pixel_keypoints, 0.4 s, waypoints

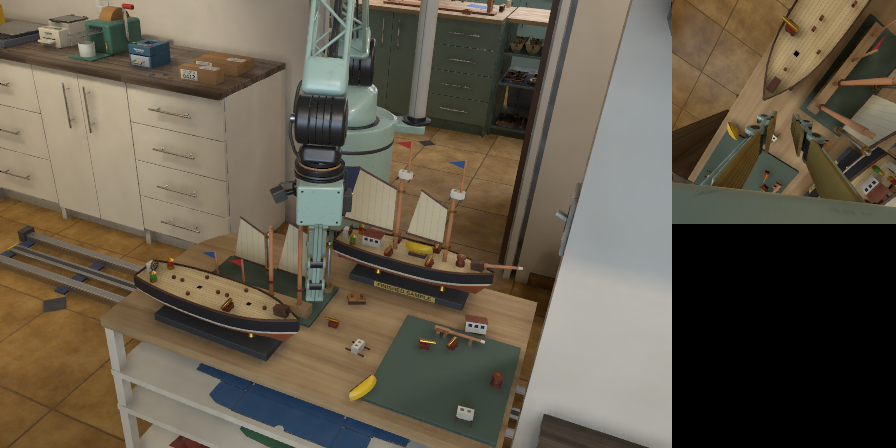R -43 119 1191, -5 87 48, -6 -49 87, 30. Base. Camera 1635, 4 -87 -49

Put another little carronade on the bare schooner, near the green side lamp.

R501523559495607558501587555
